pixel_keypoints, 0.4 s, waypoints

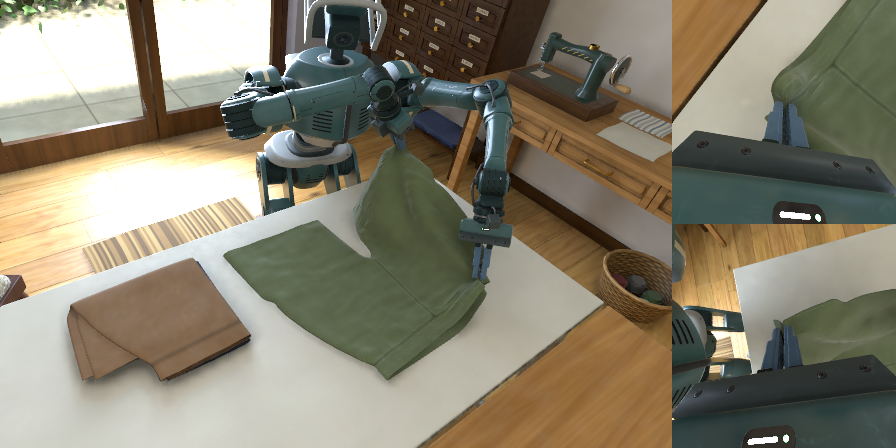R 162 -205 1209, 33 49 81, 59 56 -58, 4. L 332 114 1099, -10 98 16, -91 -15 38, 6. Base. Camera 1639, 12 -76 -64

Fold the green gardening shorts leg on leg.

R539329472551372474555378477 L647492490634567493648570490 B500500500
